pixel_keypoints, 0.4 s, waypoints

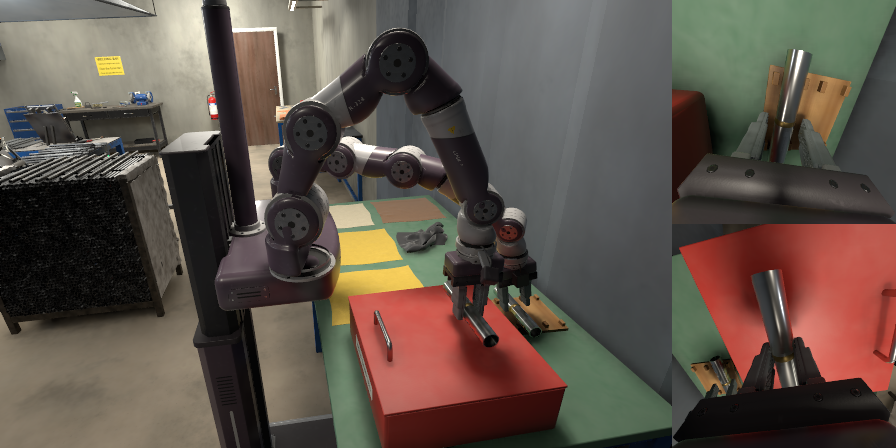R 258 168 742, 4 91 40, -99 9 -10, 30. L 454 198 962, 24 88 42, 97 -26 -1, 44. Base. Camera 631, -4 -92 -40

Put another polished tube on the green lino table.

R636546500635625498625626502 L675568513689621512665630512 B500500500
